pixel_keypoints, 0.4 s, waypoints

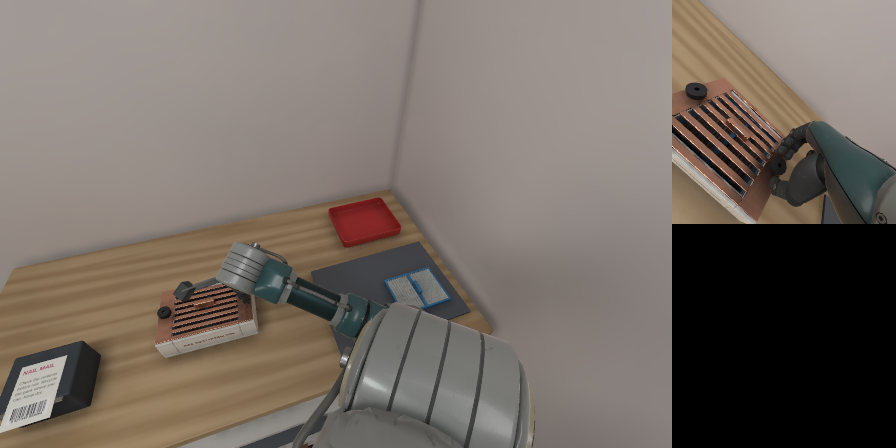R -215 154 718, 0 72 69, -44 -62 65, 33, tips 15 23 124, 23 71 125, 6 71 125, -10 40 64, -22 40 58. Base. Head -64 44. Camera 693, 0 -72 -69

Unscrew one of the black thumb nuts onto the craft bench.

R393550496401612498410587495t500500500i500500500m500499500r500500502l501499502 B500500500
